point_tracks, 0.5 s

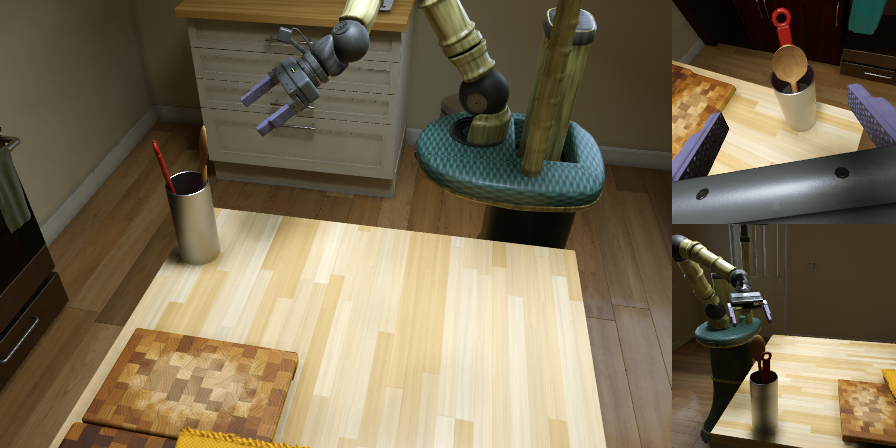R -154 -211 1156, -80 59 9, -35 -59 73, 110. Camera 874, -1 -78 -63
0: (304.7, 74.1, 1.145)
1: (263.8, 128.8, 1.109)
2: (246.4, 97.7, 1.203)

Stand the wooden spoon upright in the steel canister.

0: (304.0, 74.0, 1.147)
1: (263.0, 128.5, 1.111)
2: (245.9, 97.4, 1.205)
